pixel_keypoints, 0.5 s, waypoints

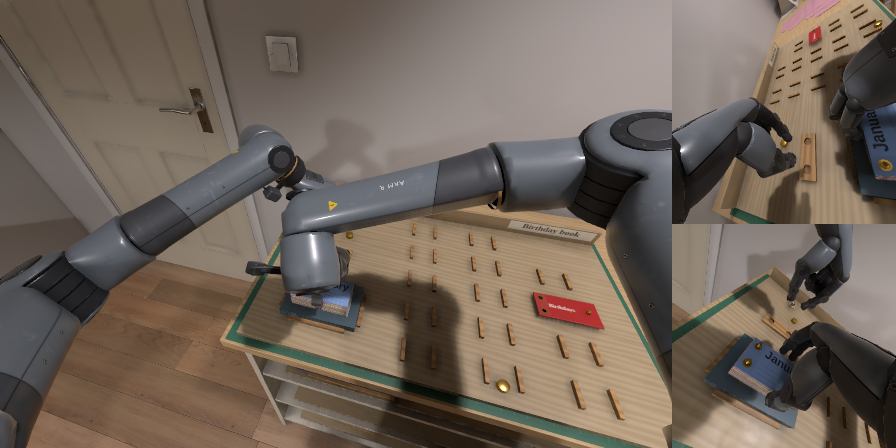R -23 125 570, -1 74 67, 27 -65 71, 64, tips 17 7 124, 27 87 125, 6 87 124, -13 40 64. L -26 -2 642, 0 73 68, -97 17 -18, 7, tips 17 -29 123, 25 -63 125, 6 -44 75, -13 -40 67. Base. Camera 559, 0 -73 -68

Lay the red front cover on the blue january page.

R597531471581620474584569476t500500500i500500500m500500500r500500502 L486431499481498499495495501t500501500i500500500m500499499r500500500
